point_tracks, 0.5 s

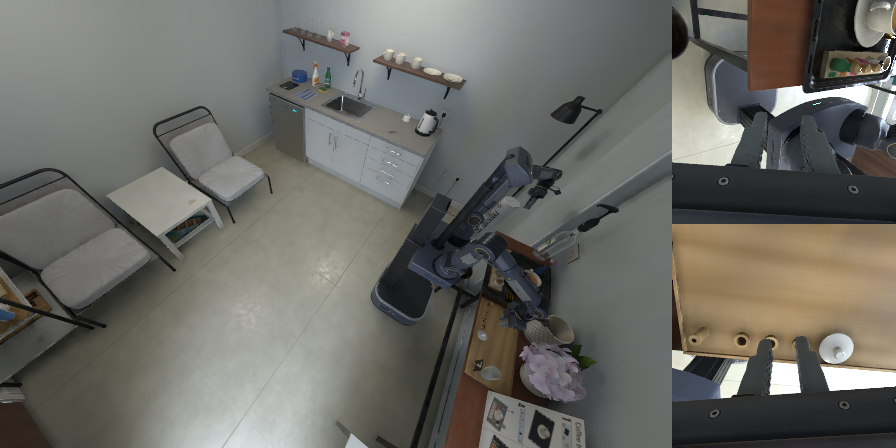R 802 471 1080, -7 61 79, -38 72 -58, 21. L 1217 -109 1425, -39 86 34, -39 18 -90, 31. Base. Camera 2167, 9 -60 -79
0: (519.2, 313.4, 0.985)
1: (501.0, 316.5, 1.092)
2: (501.5, 324.8, 1.068)
10: (539.4, 188.8, 1.385)
11: (527.8, 206.4, 1.402)
12: (524.8, 205.5, 1.448)
base: (0.000, 0.000, 0.000)

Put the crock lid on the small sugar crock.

0: (505.3, 326.7, 0.977)
1: (487.9, 328.3, 1.085)
2: (488.0, 336.8, 1.061)
